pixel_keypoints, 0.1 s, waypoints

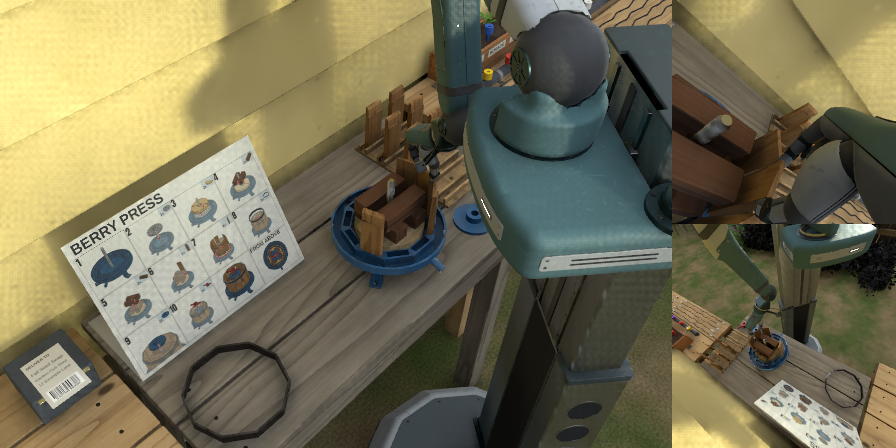R 181 -116 1432, 15 60 79, -48 -65 59, 26, tips 14 17 124, 15 72 126, 6 45 64. Base. Camera 1153, -1 -68 -73

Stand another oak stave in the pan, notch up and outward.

R584353501592421504583408498t501510499i501490498m500499501 B501500500
